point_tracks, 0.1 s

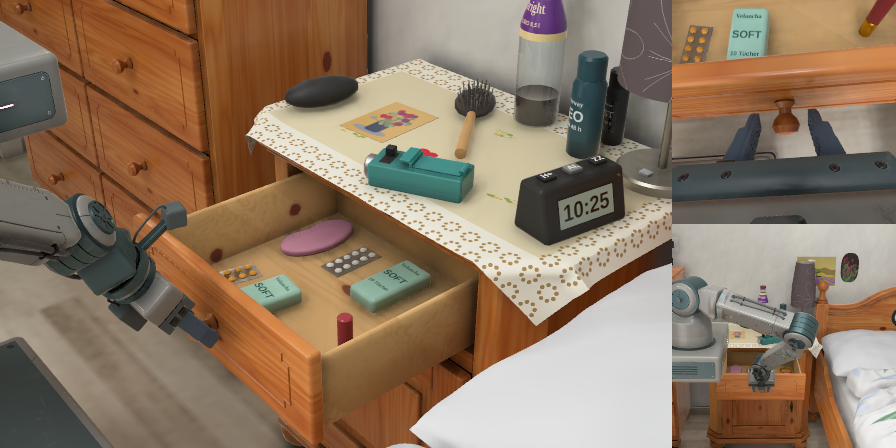R -174 126 1147, 47 51 72, 62 38 -68, 51. Camera 734, -2 -86 -50
0: (133.5, 279.0, 1.061)
1: (179.6, 311.6, 1.171)
2: (209.4, 338.0, 1.123)

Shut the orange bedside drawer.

0: (135.4, 280.3, 1.063)
1: (181.2, 313.0, 1.173)
2: (210.7, 339.0, 1.125)
